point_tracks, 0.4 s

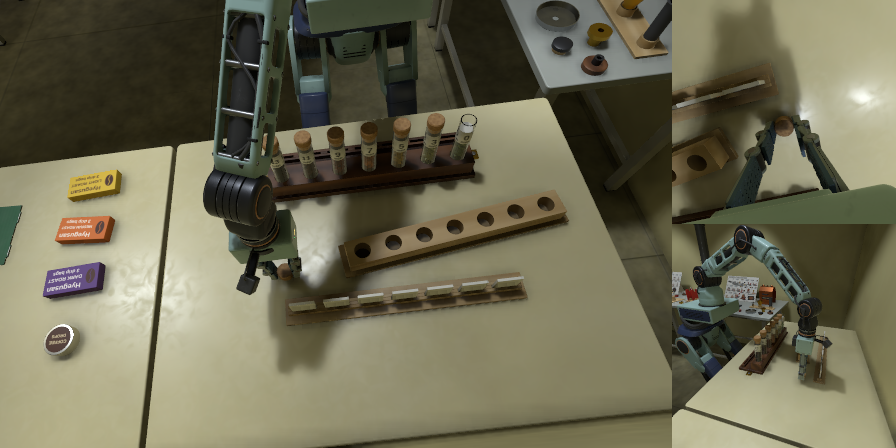R -100 87 737, 8 43 90, -99 12 3, 31. Base. Camera 728, -8 -44 -90
0: (268.0, 244.1, 0.629)
1: (295.8, 266.7, 0.736)
2: (269.7, 269.8, 0.738)
base: (0.000, 0.000, 0.000)

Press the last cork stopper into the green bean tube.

0: (283.4, 219.1, 0.597)
1: (301.8, 247.5, 0.704)
2: (291.0, 248.8, 0.705)
